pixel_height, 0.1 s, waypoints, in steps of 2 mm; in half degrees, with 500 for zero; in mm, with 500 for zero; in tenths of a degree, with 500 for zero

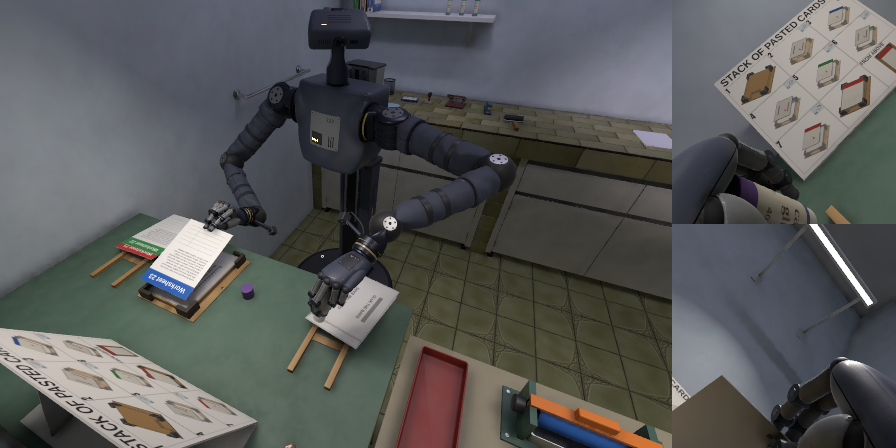R -359 575 720, -55 4 -84, 14 -98 -13, 0, tips 14 42 124, 24 54 125, 4 53 126, -10 43 56, -22 42 51. L -25 563 437, -31 90 -31, 63 44 64, 23, tips 15 -28 124, 23 -66 125, 6 -66 125, -10 -43 56, -22 -42 51. Base. Camera 1506, 0 61 79, 100 -1 0

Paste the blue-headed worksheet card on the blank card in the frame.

R212233456500500500500t501517493i498491496m501488494r500500500l500500500 L322305472500500499485t501486496i499507498m500506498r500500500l501501501 B500500499
